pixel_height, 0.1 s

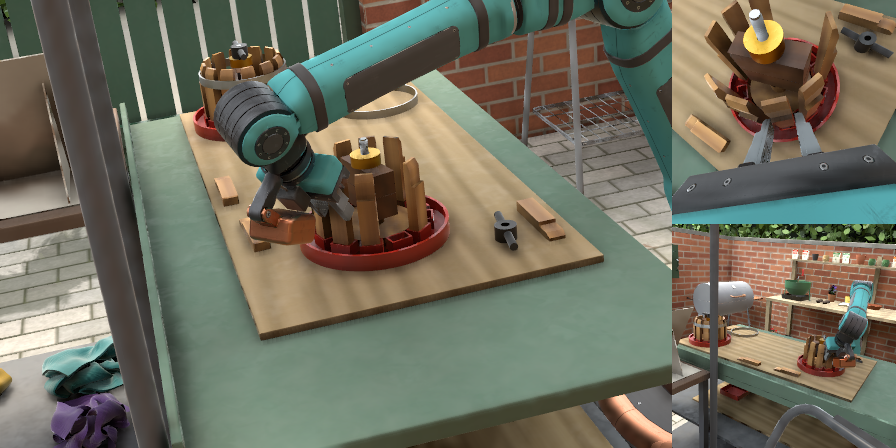R -78 613 1377, 33 79 51, 84 0 -54, 31. Base. Camera 711, -5 42 91, 99 12 0

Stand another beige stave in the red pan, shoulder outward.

R309195122490498496509 B500500500
